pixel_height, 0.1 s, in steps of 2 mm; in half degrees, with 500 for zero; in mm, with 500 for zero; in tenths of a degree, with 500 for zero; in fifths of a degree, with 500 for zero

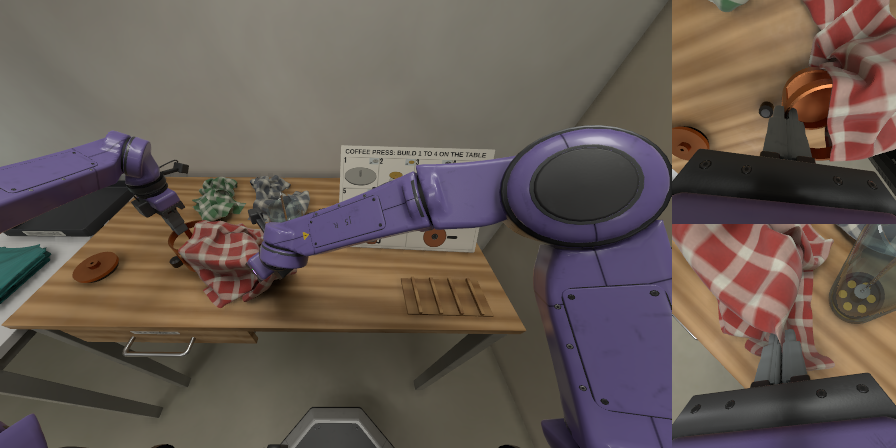R -173 457 315, -44 82 37, 64 0 77, 6. L -417 429 414, -1 100 0, 86 0 -50, 3. Base. Head 0 45. Camera 1404, 0 71 71, 100 0 0

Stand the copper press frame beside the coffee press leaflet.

R264263475500500500495 L176226488500500500497 B500500500 E501500
